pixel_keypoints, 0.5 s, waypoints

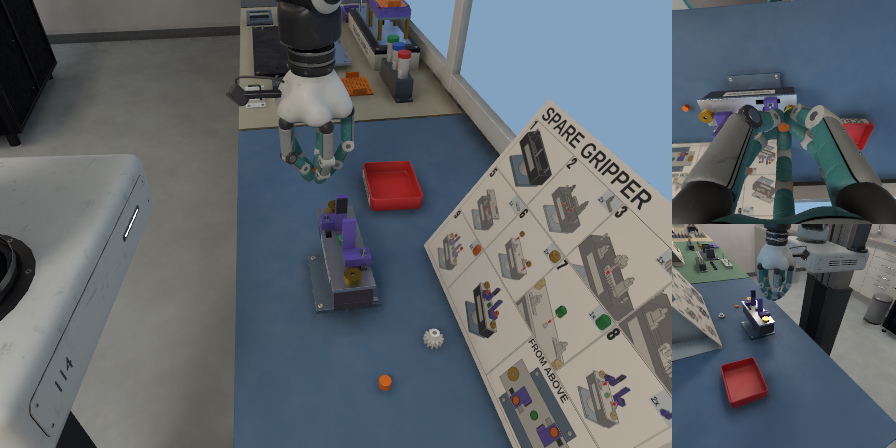R -30 -82 682, 0 77 64, 75 -42 50, 11, tips 0 -12 147, 12 -4 146, 8 11 147, -9 12 147, -13 -4 148. Camera 548, 0 -77 -64

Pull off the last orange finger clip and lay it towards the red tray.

R484344658484444644488435639t500508496i490503495m490490493r508490493l513506493
